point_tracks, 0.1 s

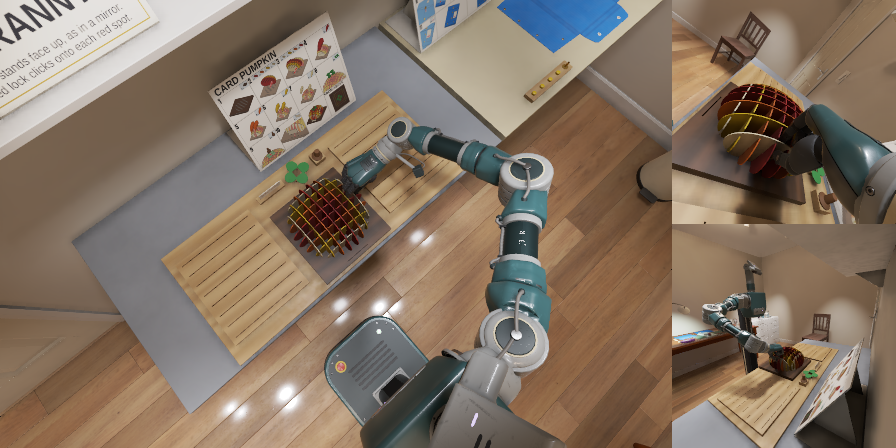R 49 -92 1039, -30 45 84, -77 42 -49, 4, tips 15 33 124, 15 61 126, 7 42 72, -10 40 64, -22 41 58. Base. Camera 1082, 1 -28 -96
0: (367.1, 167.5, 0.938)
1: (354.7, 189.9, 1.045)
2: (348.7, 192.9, 1.034)
3: (0.015, 0.033, 0.124)
4: (0.015, 0.061, 0.126)
5: (0.007, 0.042, 0.072)
6: (-0.010, 0.040, 0.064)
7: (-0.022, 0.041, 0.058)
base: (0.000, 0.000, 0.000)

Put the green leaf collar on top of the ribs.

0: (367.5, 166.0, 0.928)
1: (355.1, 188.7, 1.036)
2: (348.8, 191.8, 1.024)
5: (0.006, 0.043, 0.073)
6: (-0.010, 0.040, 0.066)
7: (-0.021, 0.039, 0.059)
